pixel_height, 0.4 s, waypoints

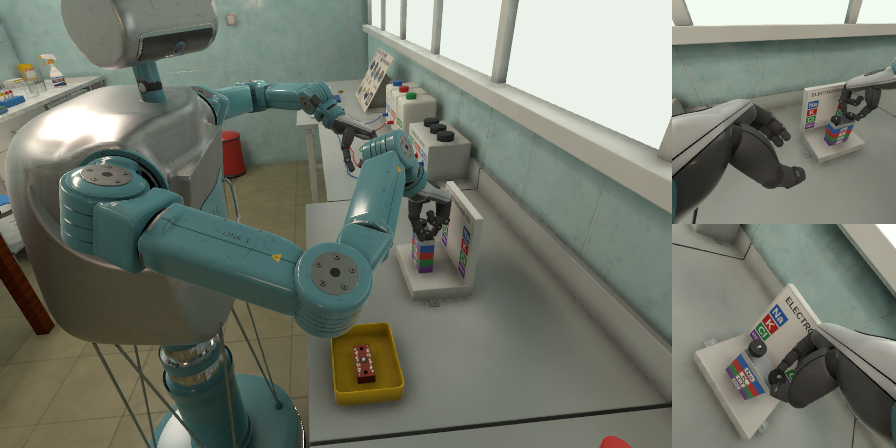R 163 432 669, 0 100 0, 92 0 40, 8, tips 11 30 124, 16 62 125, 6 43 69. L 47 368 887, 5 77 -64, -100 0 -8, 43, tips 15 -17 125, 21 -75 125, 4 -76 126. Base. Camera 561, -3 51 86, 100 6 0

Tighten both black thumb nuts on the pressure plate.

R427232129500538499492t511541479i507461478m500500495 L363164193500500500501t500501500i500500500m500499500 B500500500
